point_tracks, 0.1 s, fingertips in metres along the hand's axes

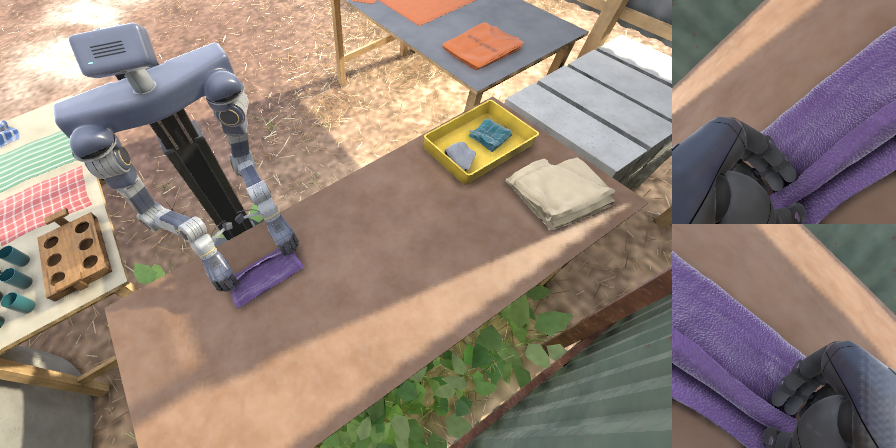R -374 201 1261, 11 56 82, 55 65 -52, 19, tips 15 30 125, 21 64 125, 4 64 125, -13 65 122, -28 67 109. L -196 92 1311, 11 56 82, -52 -67 53, 20, tips 15 -29 125, 21 -64 125, 4 -64 125, -13 -65 122, -27 -67 109. Base. Camera 1959, -9 -53 -84
0: (218.9, 263.0, 1.163)
1: (229.4, 274.7, 1.271)
2: (233.8, 282.6, 1.251)
3 thumb: (0.015, 0.030, 0.125)
4 index: (0.021, 0.064, 0.125)
5 middle: (0.004, 0.064, 0.125)
6 ring: (-0.013, 0.065, 0.122)
7 little: (-0.028, 0.067, 0.109)
10: (274.9, 230.1, 1.213)
11: (280.7, 243.7, 1.322)
12: (285.3, 251.2, 1.301)
13 thumb: (0.015, -0.029, 0.125)
14 index: (0.021, -0.064, 0.125)
15 middle: (0.004, -0.064, 0.125)
16 ring: (-0.013, -0.065, 0.122)
17 little: (-0.027, -0.067, 0.109)
base: (0.000, 0.000, 0.000)

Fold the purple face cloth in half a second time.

0: (218.5, 262.3, 1.165)
1: (228.5, 273.1, 1.275)
2: (233.1, 281.4, 1.255)
3 thumb: (0.015, 0.029, 0.125)
4 index: (0.021, 0.065, 0.125)
10: (274.6, 229.1, 1.214)
11: (279.9, 242.0, 1.325)
12: (284.7, 249.8, 1.304)
15 middle: (0.004, -0.065, 0.125)
